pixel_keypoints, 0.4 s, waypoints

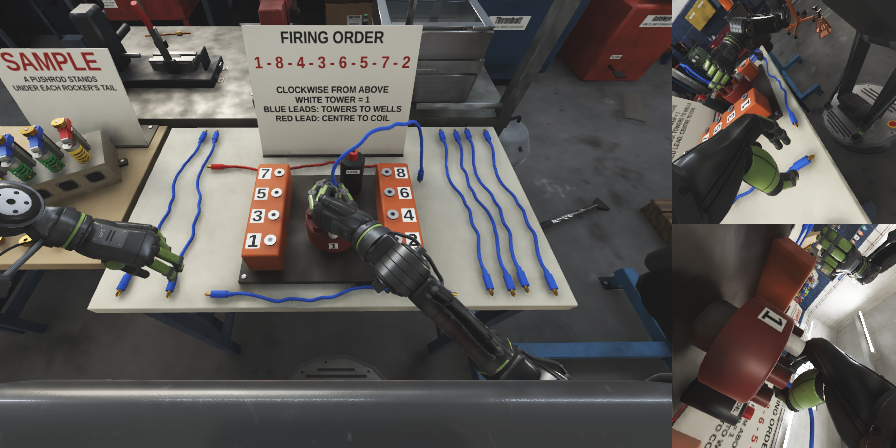R -4 -71 561, 0 -77 64, -100 0 0, 12, tips 16 35 123, 24 62 126, 6 61 127, -10 43 56, -22 41 51. L -344 95 539, 1 54 84, -100 2 -1, 40, tips 15 -20 124, 24 -74 125, 6 -75 125, -10 -40 66, -22 -39 60. Base. Head 0 57. Camera 1429, 0 -54 -84

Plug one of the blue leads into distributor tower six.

R499525470516451475480450473t499480501i500516499m500517498r500499505l501498505 L281527501t500500500i499499500m500500500r500500500l500500500 B500500500
